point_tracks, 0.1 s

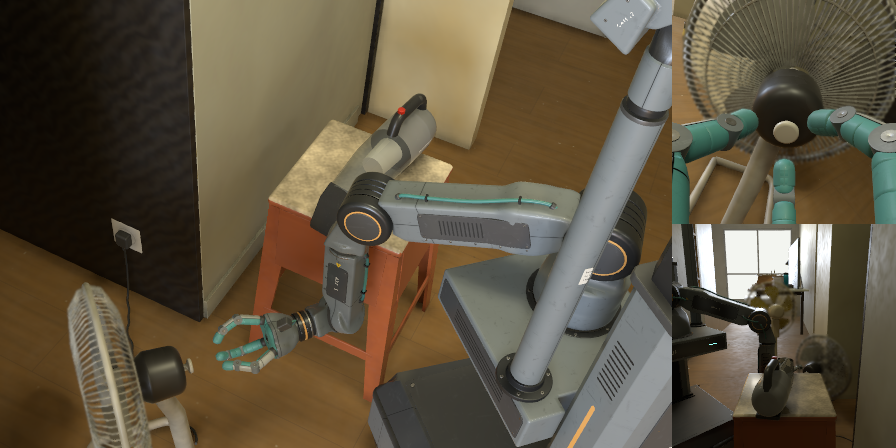R -219 251 1633, -91 28 -29, -40 -61 68, 43, tips 0 -30 145, 25 14 145, -25 15 145. Camera 1768, 9 -68 -72
0: (280.1, 332.0, 1.667)
1: (227.6, 363.6, 1.612)
2: (217.5, 340.4, 1.654)
3: (0.000, -0.030, 0.145)
4: (0.025, 0.014, 0.145)
5: (-0.025, 0.015, 0.145)

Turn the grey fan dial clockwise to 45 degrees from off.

0: (277.6, 339.6, 1.697)
1: (225.2, 368.9, 1.634)
2: (214.9, 341.6, 1.687)
3: (0.000, -0.036, 0.147)
4: (0.031, 0.018, 0.147)
5: (-0.031, 0.018, 0.147)
